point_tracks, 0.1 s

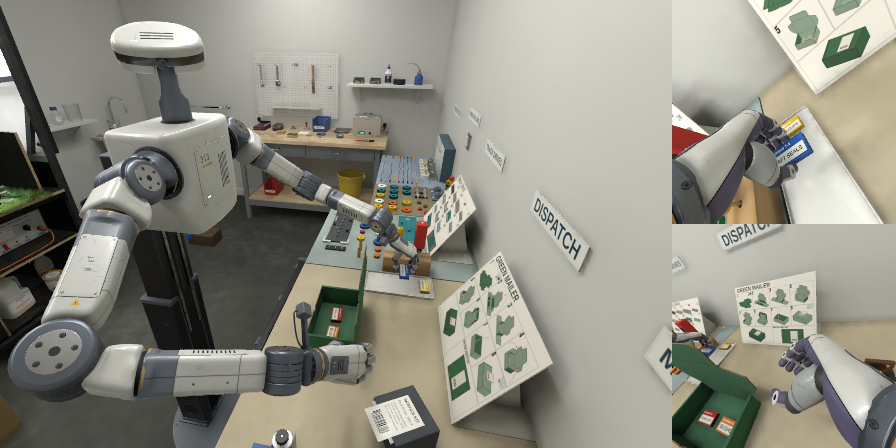R 36 283 741, 12 18 98, 99 8 -14, 36, tips 15 21 124, 21 73 125, 4 72 125, -13 73 122, -27 75 109. L 260 176 1229, -1 88 48, -98 -10 16, 32, tips 16 -24 124, 21 -70 126, 4 -70 125, -12 -69 122, -28 -67 110. Base. Camera 812, 1 -88 -47
0: (345.6, 358.1, 0.624)
1: (338.4, 344.3, 0.745)
2: (362.6, 347.6, 0.737)
3: (0.015, 0.021, 0.124)
4: (0.021, 0.073, 0.125)
5: (0.004, 0.072, 0.125)
6: (-0.013, 0.073, 0.122)
7: (-0.027, 0.075, 0.109)
10: (406.7, 242.4, 1.172)
11: (396.3, 268.4, 1.233)
12: (410.0, 270.0, 1.225)
13: (0.016, -0.024, 0.124)
14: (0.021, -0.070, 0.126)
15: (0.004, -0.070, 0.125)
16: (-0.012, -0.069, 0.122)
17: (-0.028, -0.067, 0.110)
base: (0.000, 0.000, 0.000)

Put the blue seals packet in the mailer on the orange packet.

0: (345.5, 358.0, 0.624)
1: (338.2, 344.2, 0.745)
2: (362.6, 347.6, 0.737)
5: (0.004, 0.073, 0.125)
6: (-0.013, 0.072, 0.121)
10: (392.5, 237.7, 1.174)
11: (384.6, 264.0, 1.234)
12: (394.3, 265.2, 1.228)
13: (0.016, -0.035, 0.122)
14: (0.021, -0.064, 0.125)
15: (0.004, -0.069, 0.125)
16: (-0.012, -0.068, 0.122)
